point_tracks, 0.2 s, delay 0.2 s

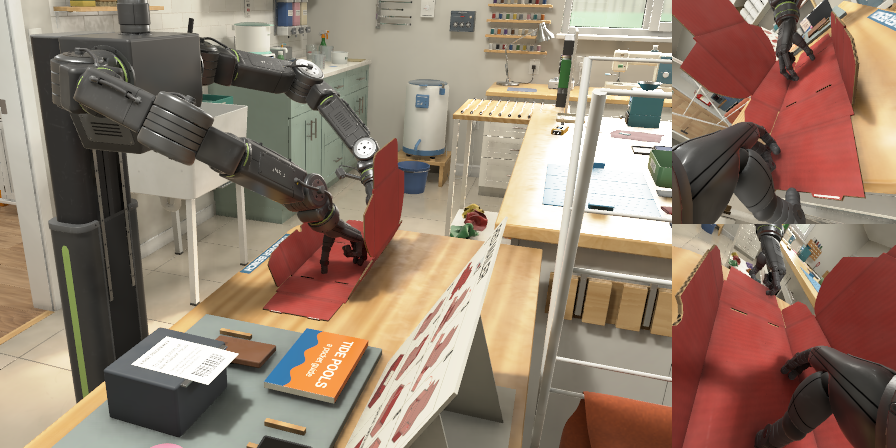R 13 83 1293, -1 94 35, 84 -19 52, 70, tips 12 -4 104, 19 79 105, 4 79 104, -8 33 55, -18 33 49. L 99 11 1539, 2 98 22, -27 -20 94, 30, tips 12 -10 91, 13 -69 91, 5 -36 63, -8 -34 55, -18 -33 50. Base. Camera 535, 2 -94 -34
0: (341.7, 208.6, 1.251)
1: (322.8, 267.9, 1.270)
2: (358.8, 258.3, 1.316)
3: (0.012, -0.004, 0.104)
4: (0.019, 0.079, 0.105)
5: (0.004, 0.079, 0.104)
6: (-0.008, 0.033, 0.055)
7: (-0.018, 0.033, 0.049)
10: (374.8, 179.5, 1.513)
11: (371.7, 225.3, 1.562)
12: (378.4, 229.5, 1.515)
13: (0.012, -0.010, 0.091)
14: (0.013, -0.069, 0.091)
15: (0.005, -0.036, 0.063)
16: (-0.008, -0.034, 0.055)
17: (-0.018, -0.033, 0.050)
base: (0.000, 0.000, 0.000)

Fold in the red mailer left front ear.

0: (341.0, 216.4, 1.256)
1: (322.1, 275.0, 1.275)
2: (357.0, 265.8, 1.321)
3: (0.012, -0.001, 0.105)
4: (0.020, 0.080, 0.105)
5: (0.006, 0.080, 0.105)
7: (-0.017, 0.033, 0.050)
10: (375.2, 176.6, 1.507)
11: (372.0, 222.9, 1.555)
12: (378.7, 226.9, 1.510)
13: (0.015, -0.011, 0.090)
14: (0.012, -0.069, 0.092)
